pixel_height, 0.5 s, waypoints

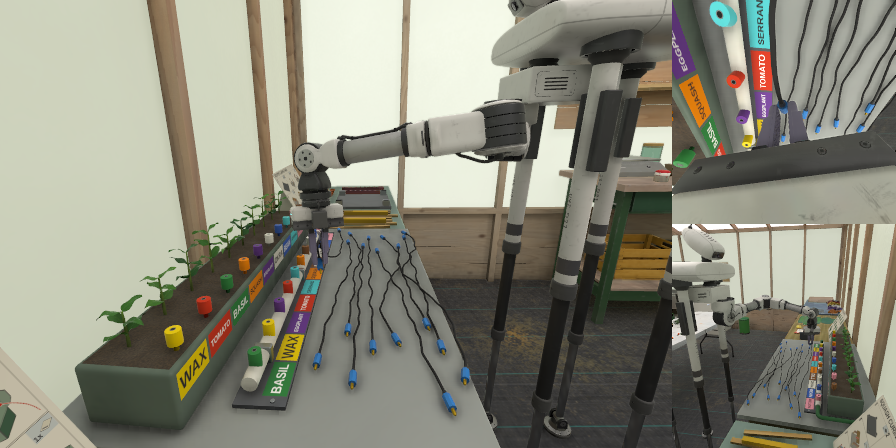R -44 286 696, 3 99 -12, 98 0 22, 12. Base. Camera 413, -1 28 96, 100 2 0

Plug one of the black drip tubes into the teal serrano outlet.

R312238155544465517488
